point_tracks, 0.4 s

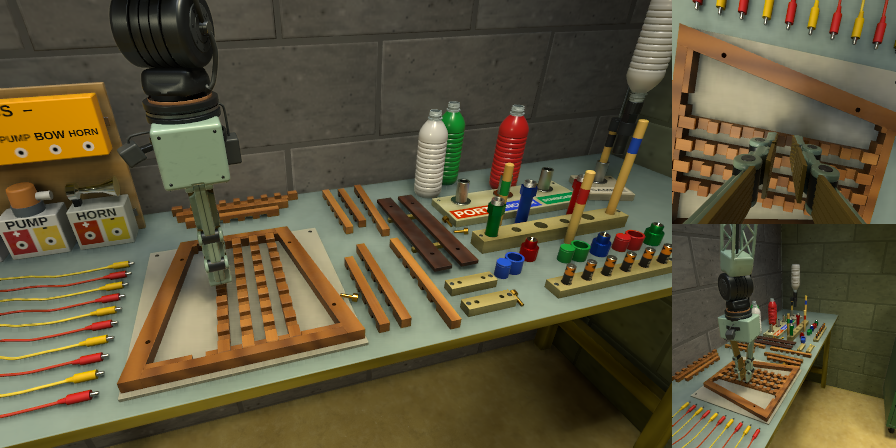R -187 66 630, 2 86 51, -33 -48 81, 19. Base. Camera 429, -2 -87 -50
0: (201.9, 197.2, 0.568)
1: (217.9, 271.9, 0.614)
2: (215.6, 258.0, 0.646)
base: (0.000, 0.000, 0.000)

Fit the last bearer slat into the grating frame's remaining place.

0: (203.7, 172.7, 0.608)
1: (224.4, 241.6, 0.662)
2: (215.2, 231.2, 0.688)
base: (0.000, 0.000, -0.001)
